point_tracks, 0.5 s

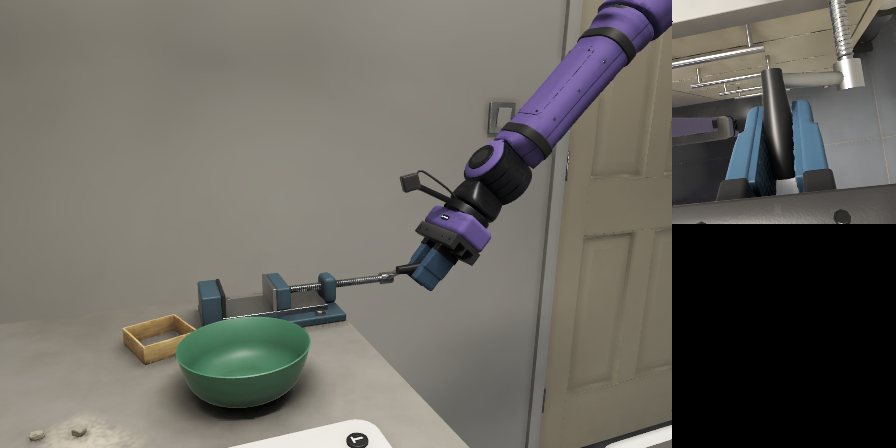R 125 74 687, -61 79 -5, -34 -20 92, 15. Camera 1176, 0 -98 -21
0: (469.1, 209.0, 0.694)
1: (426.7, 277.6, 0.671)
2: (414.6, 270.5, 0.703)

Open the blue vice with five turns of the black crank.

0: (443.2, 246.5, 0.767)
1: (403.1, 308.7, 0.747)
2: (394.7, 302.2, 0.774)
